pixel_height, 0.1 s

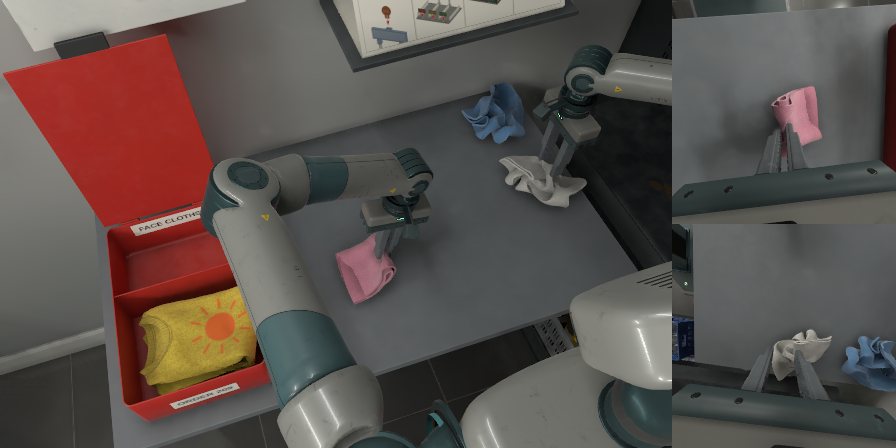R 415 974 783, 0 100 0, -30 0 95, 39. L 42 1050 616, -17 98 -4, -94 -17 -28, 9. Base. Camera 1126, -5 83 55, 100 6 0

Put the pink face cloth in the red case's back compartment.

R550162152 L374239126498499502496 B500500500
